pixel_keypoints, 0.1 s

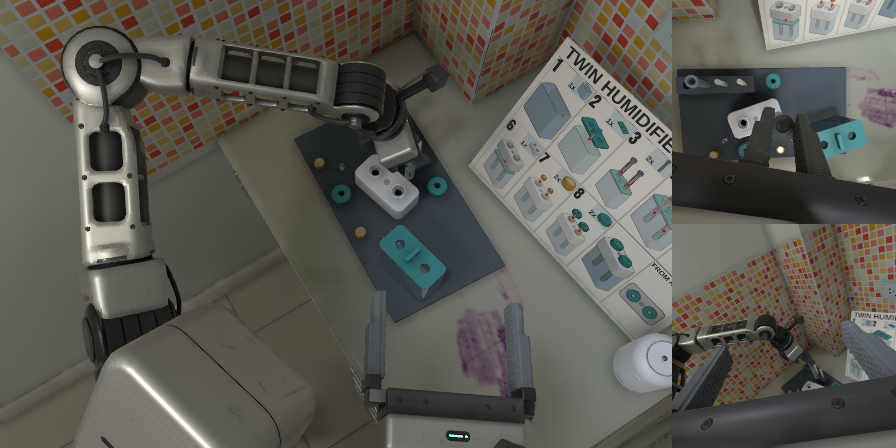R 97 78 566, 5 -90 43, 99 10 9, 110. L 114 -111 953, 42 22 88, 23 91 -33, 20. Base. Camera 1108, -5 -34 -94

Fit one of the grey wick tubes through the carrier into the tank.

R612846500 L555395480586454481582423480 B500500500
